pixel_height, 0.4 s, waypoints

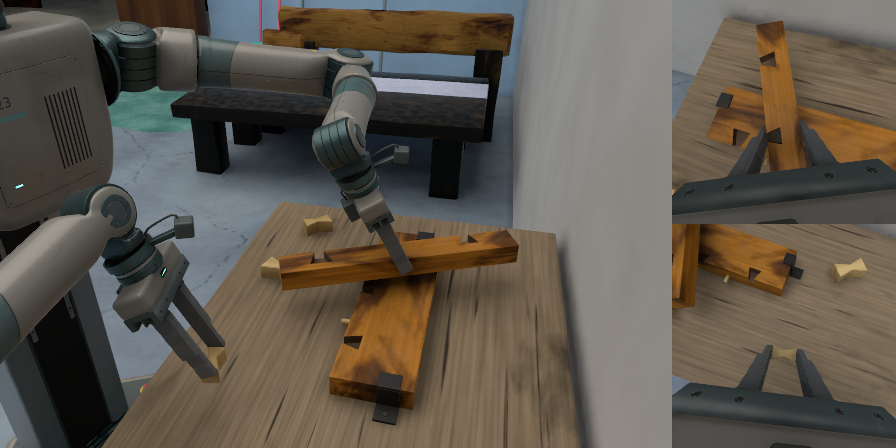R -193 585 610, 42 91 -2, -6 0 -100, 45. L 108 593 870, 42 90 7, 16 0 -99, 56. Base. Camera 684, -1 51 86, 100 2 0

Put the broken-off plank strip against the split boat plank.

R209354100500500500486 L371257093501560501485 B500500500
